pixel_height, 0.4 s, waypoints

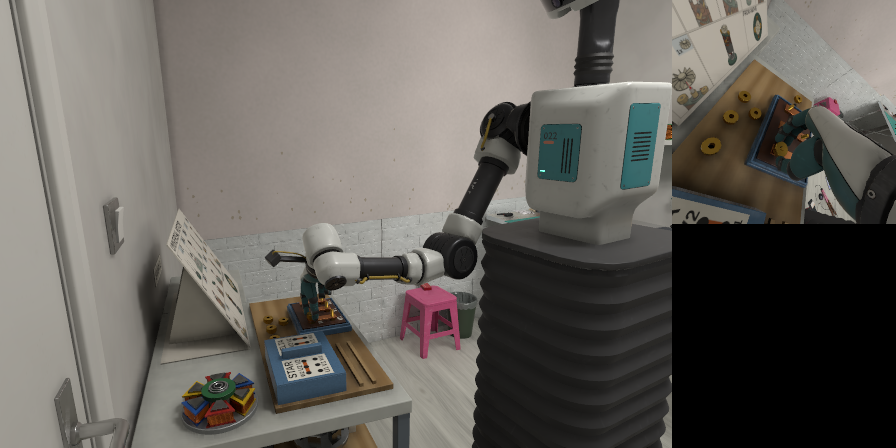R -70 432 934, 0 100 0, -20 0 98, 19, tips 9 30 124, 25 63 125, 6 66 125, -10 43 56, -22 42 50. Base. Camera 493, -1 23 97, 100 3 0

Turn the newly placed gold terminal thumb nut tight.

R309306075500494501516t504491500i499510500m500505500r500496506l501498505 B500500500
